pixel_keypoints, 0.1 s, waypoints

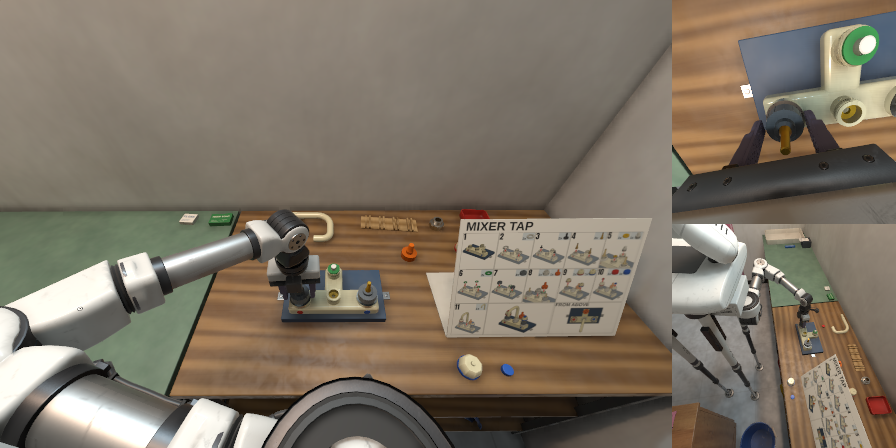R -92 172 630, 0 71 71, 100 -6 6, 56. Base. Head 11 45. Camera 1445, 0 -71 -70

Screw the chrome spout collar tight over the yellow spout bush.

R460526431447579440482576441 B500500500 E501500
